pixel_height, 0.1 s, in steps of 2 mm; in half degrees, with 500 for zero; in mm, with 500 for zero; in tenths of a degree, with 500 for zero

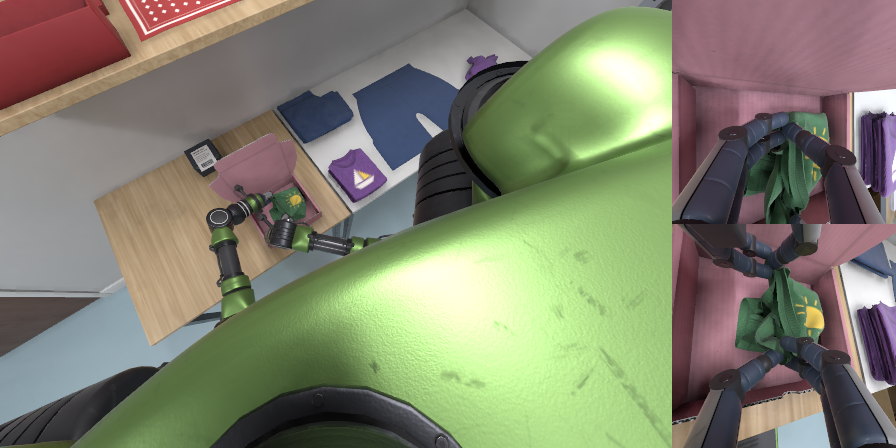R -201 826 290, 0 73 68, 73 -46 50, 0, tips 0 -8 145, 12 4 147, -12 5 147. L -276 825 379, 15 82 55, 79 -44 44, 0, tips 0 7 146, 12 -4 147, -12 -4 146. Base. Camera 1709, 0 95 31, 100 0 0

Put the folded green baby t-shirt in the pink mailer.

R283219441t500525486i500481489m500479489 L266198441t500473484i500520489m500519490 B500500500
